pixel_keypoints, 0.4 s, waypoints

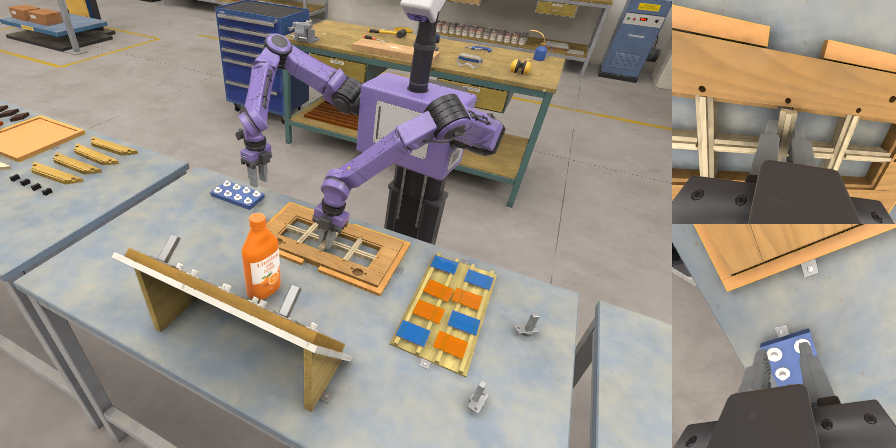R -260 -147 1414, -4 79 61, -58 48 -66, 35. L -31 55 1293, -17 78 60, -87 -40 27, 15. Base. Camera 865, 4 -79 -61

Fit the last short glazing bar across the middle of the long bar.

R419385500 L492482501487526501493530503 B500500500
